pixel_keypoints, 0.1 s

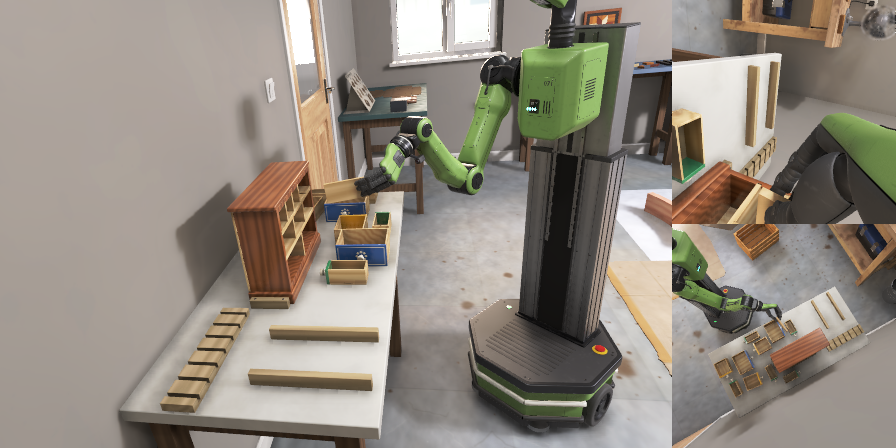R 74 -90 1191, -80 52 28, 4 52 -85, 1, tips 16 34 125, 21 51 126, 2 49 125, -13 47 121. Base. Camera 663, -11 -90 -42

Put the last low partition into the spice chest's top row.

R565410500526446497527450503t500538482i498480490m503490495r501496498 B489500460
